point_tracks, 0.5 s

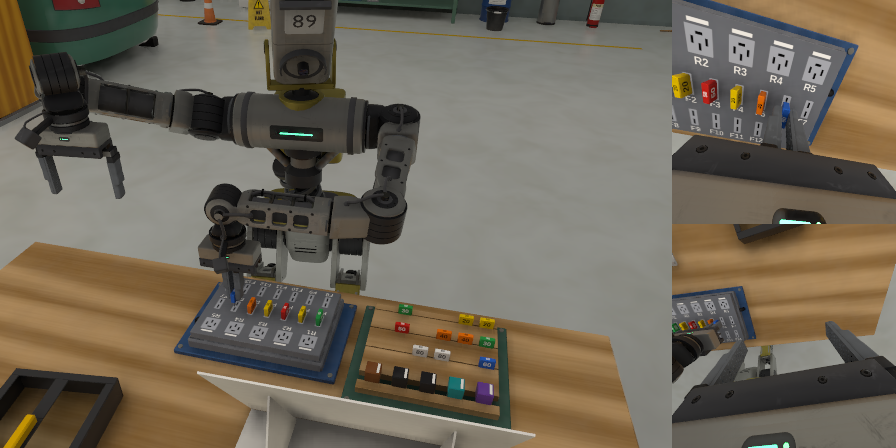R -449 -64 956, -1 84 55, -99 -8 9, 110. L -206 139 1080, -1 84 55, -97 -13 18, 8. Base. Camera 790, 1 -84 -55
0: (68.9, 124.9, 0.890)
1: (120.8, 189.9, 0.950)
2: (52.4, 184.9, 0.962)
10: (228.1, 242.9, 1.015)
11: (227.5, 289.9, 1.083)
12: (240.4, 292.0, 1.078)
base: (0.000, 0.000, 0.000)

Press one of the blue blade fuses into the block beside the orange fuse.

0: (69.0, 124.7, 0.890)
1: (120.8, 189.7, 0.950)
2: (52.4, 184.7, 0.962)
10: (227.8, 245.1, 1.019)
11: (229.0, 292.2, 1.086)
12: (238.2, 293.7, 1.083)
